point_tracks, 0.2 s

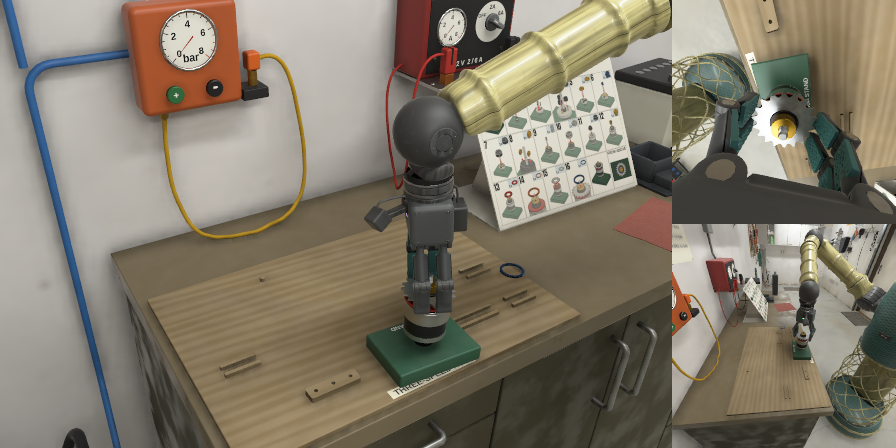R 131 86 883, 8 86 50, 0 -50 87, 72. Camera 654, 1 -86 -51
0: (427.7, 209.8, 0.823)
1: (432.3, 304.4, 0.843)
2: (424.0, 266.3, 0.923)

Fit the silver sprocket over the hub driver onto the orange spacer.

0: (427.5, 212.5, 0.826)
1: (431.6, 304.5, 0.850)
2: (424.2, 270.3, 0.921)
